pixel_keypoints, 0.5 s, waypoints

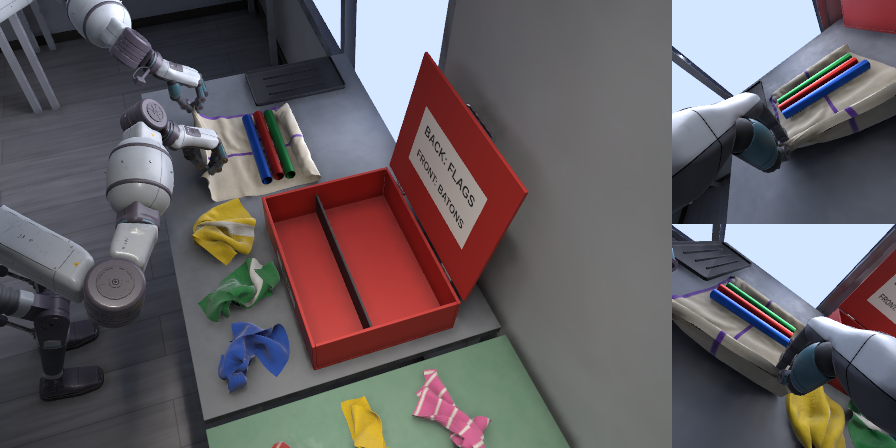R -351 -155 1598, 1 62 78, 94 -27 20, 0, tips 21 54 151, 30 69 154, 6 67 152. L -433 -349 1756, 1 62 79, -95 26 -19, 0, tips 22 -52 150, 29 -72 154, 6 -67 151. Base. Camera 1254, 0 -63 -78

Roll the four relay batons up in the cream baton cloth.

R372345485377397486384394486t503521491i499481492m500497499 L355258487360309487367307487t502479491i500520492m500503498 B500500500
